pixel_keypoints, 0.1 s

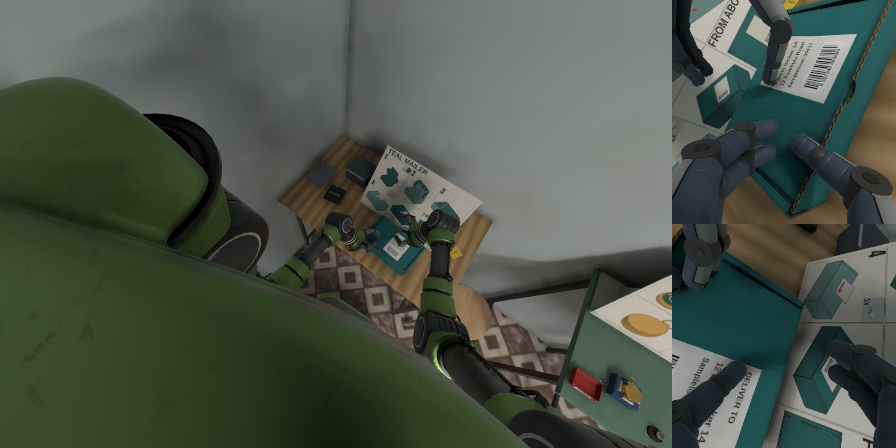R 267 18 939, -25 -21 94, 26 -95 -14, 70, tips 0 -42 146, 12 45 147, -12 46 147. L 163 62 940, 75 -1 66, -21 95 25, 12, tips 0 15 145, 12 -14 147, -12 -14 146. Base. Camera 974, 0 -42 -91

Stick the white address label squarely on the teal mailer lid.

R576521498556527499563492497t500490501i500500500m500500500 L518524503537529505538514502t500508502i500499500m500500500 B500500500
